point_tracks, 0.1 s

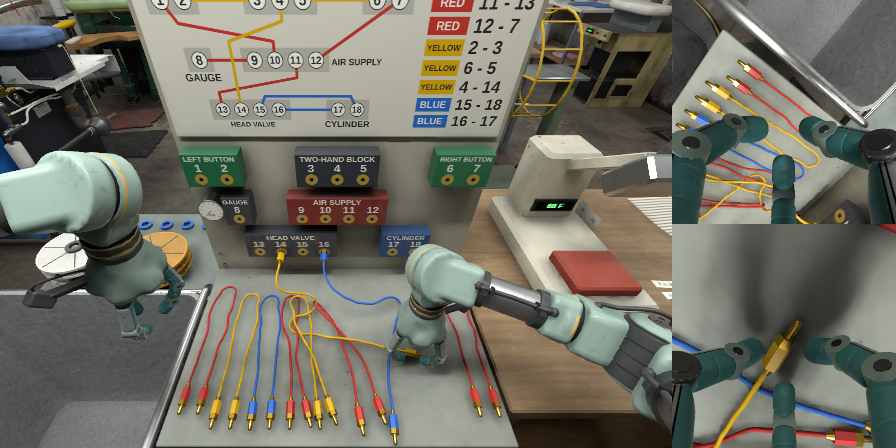R 154 255 661, 0 76 65, -19 64 -75, 34, tips 0 -25 146, 22 12 147, -22 13 147. L -287 137 502, -13 72 68, -93 -33 17, 27, tips 0 21 147, 19 -11 147, -19 -11 146. Base. Head 0 40. Camera 1531, 0 -76 -65
0: (422.1, 315.3, 0.584)
1: (411.8, 337.7, 0.682)
2: (411.4, 362.6, 0.641)
3: (0.000, -0.025, 0.146)
4: (0.022, 0.012, 0.147)
5: (-0.022, 0.013, 0.147)
10: (123.1, 262.1, 0.421)
11: (134.4, 306.9, 0.507)
12: (160.2, 318.4, 0.498)
13: (0.000, 0.021, 0.147)
14: (0.019, -0.011, 0.147)
15: (-0.019, -0.011, 0.146)
base: (0.000, 0.000, 0.000)
head: (0.002, 0.703)

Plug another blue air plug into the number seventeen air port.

0: (421.2, 319.1, 0.591)
1: (411.2, 340.5, 0.689)
2: (410.8, 365.4, 0.649)
4: (0.022, 0.013, 0.147)
5: (-0.021, 0.013, 0.146)
10: (122.6, 262.1, 0.422)
11: (134.0, 306.9, 0.507)
12: (159.9, 318.4, 0.499)
13: (0.000, 0.022, 0.147)
14: (0.019, -0.012, 0.147)
15: (-0.018, -0.011, 0.146)
